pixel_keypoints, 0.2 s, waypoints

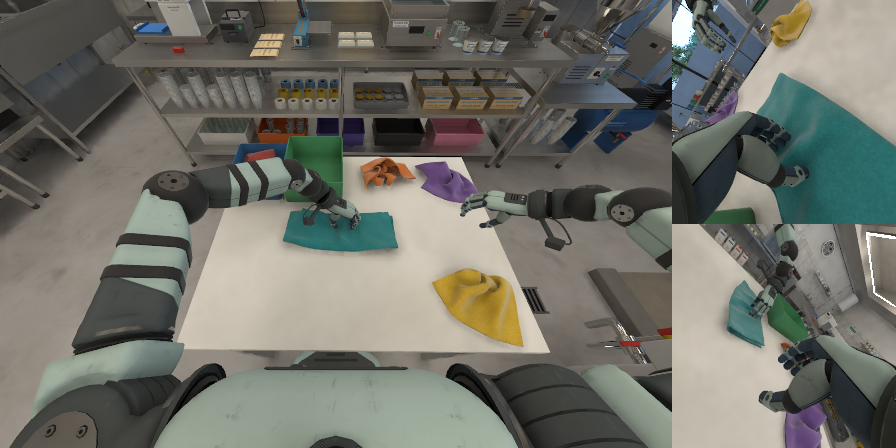R 361 -14 585, -23 41 88, -82 -57 5, 44, tips 12 11 104, 18 68 105, 4 68 105, -11 68 103. L 26 5 712, 0 56 83, -100 -1 1, 40, tips 13 -12 105, 17 -65 105, 3 -64 105, -10 -65 102. Base. Head 0 56. Camera 1412, 0 -56 -83

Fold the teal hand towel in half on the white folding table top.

R679453501647502500625478501i500500500m499499500r500500500 L508466503499502502514502503t500496500i500505500m500505500r500505500 B500500500 E500502
